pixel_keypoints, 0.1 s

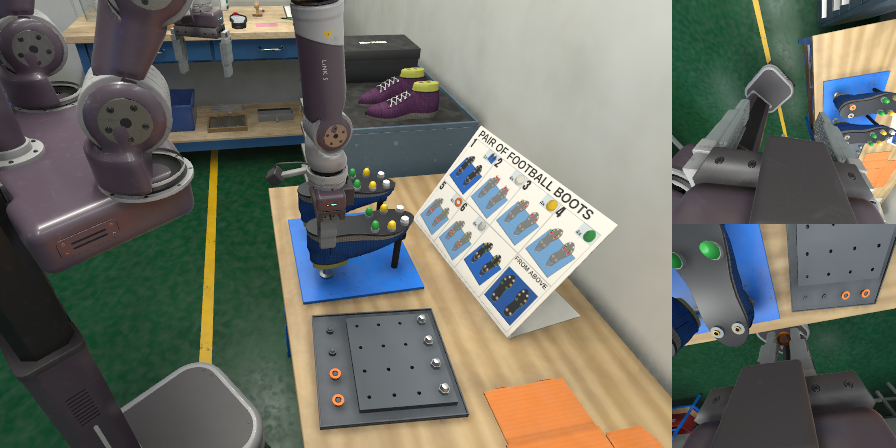R -18 24 808, -2 79 61, 19 61 -77, 20. L -294 -351 973, -3 79 62, 99 12 -11, 94. Base. Camera 724, 3 -79 -62

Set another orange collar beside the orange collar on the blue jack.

R487405543486481530487490549 L361181500394271500346264500 B500500500
